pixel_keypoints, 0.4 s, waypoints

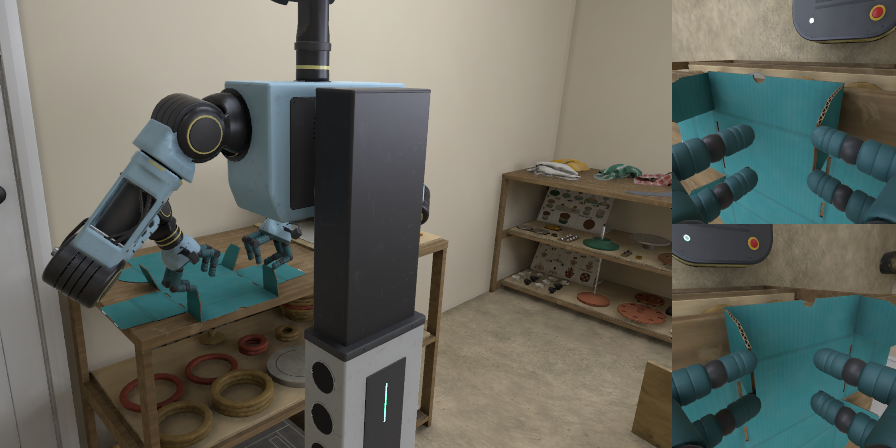R -193 110 1320, -39 92 -7, -64 -32 -70, 36, tips 19 -25 110, 19 28 112, -19 28 112, -19 -25 110. L -317 139 1211, 34 75 57, -66 62 -42, 36, tips 19 25 110, 19 -27 112, -19 -27 112, -19 25 110. Base. Camera 565, 2 -96 -28

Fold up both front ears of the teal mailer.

R434515490424584492406575487t500494503i500501500m500501500r500495503 L353542523369609521388582523t500505503i500499500m500499500r500505503 B500500500
